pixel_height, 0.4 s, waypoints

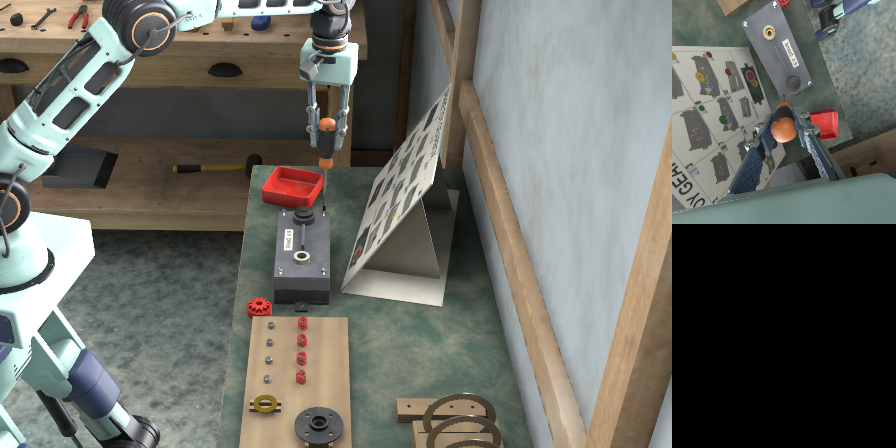R 4 809 1500, -1 100 0, -98 -1 21, 32. Base. Camera 1051, 1 56 83, 100 -3 0

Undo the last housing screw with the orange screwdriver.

R325137238500438500468 B500500500
